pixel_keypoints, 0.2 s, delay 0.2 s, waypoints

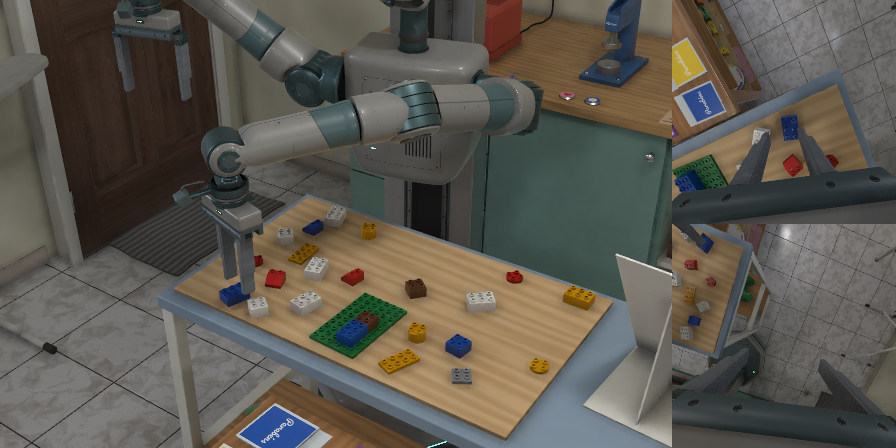R -370 -280 1910, 3 85 52, -91 -18 36, 128. L -176 100 1679, 4 85 52, -60 -40 69, 50. Base. Camera 1009, -3 -85 -52

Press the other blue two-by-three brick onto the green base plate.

R315214500353304500293290500 L391496506387567506406593506 B500500500
